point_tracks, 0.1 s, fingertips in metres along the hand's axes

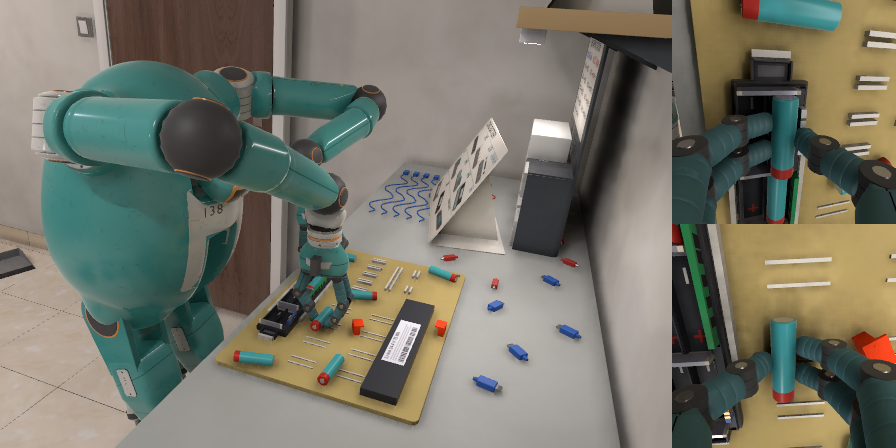R -25 167 958, -3 93 37, 94 16 -32, 15, tips 0 -17 146, 12 16 147, -12 15 147. L -20 83 1131, 19 94 29, 92 -6 -39, 13, tips 0 15 145, 12 -15 146, -12 -15 146. Base. Camera 550, 6 -92 -38
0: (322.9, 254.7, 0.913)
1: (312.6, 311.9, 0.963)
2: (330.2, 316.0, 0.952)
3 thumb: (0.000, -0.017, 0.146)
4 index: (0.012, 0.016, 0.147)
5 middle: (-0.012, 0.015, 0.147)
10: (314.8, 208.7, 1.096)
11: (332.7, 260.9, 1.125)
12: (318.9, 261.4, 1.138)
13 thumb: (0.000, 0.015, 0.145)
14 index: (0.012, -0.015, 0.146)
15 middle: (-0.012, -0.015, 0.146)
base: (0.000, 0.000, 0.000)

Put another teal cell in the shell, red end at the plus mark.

0: (323.0, 254.6, 0.913)
1: (316.3, 312.7, 0.961)
2: (326.5, 315.0, 0.955)
3 thumb: (0.000, 0.000, 0.139)
4 index: (0.012, 0.005, 0.143)
5 middle: (-0.012, 0.002, 0.142)
10: (314.8, 208.8, 1.096)
11: (330.1, 261.0, 1.127)
12: (321.5, 261.3, 1.135)
13 thumb: (0.000, 0.006, 0.141)
14 index: (0.012, -0.008, 0.143)
15 middle: (-0.012, -0.007, 0.143)
